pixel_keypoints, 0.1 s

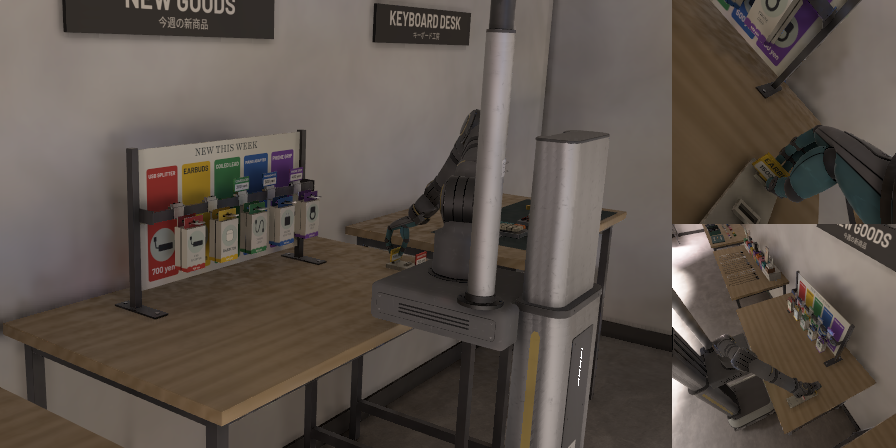R 171 76 2256, -8 96 26, -80 -22 56, 15, tips 12 26 105, 18 54 105, 4 53 105. Base. Camera 622, 3 -97 -22

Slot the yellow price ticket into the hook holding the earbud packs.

R563478500563540501555537499t500506499i500496500m500495500 B500500500
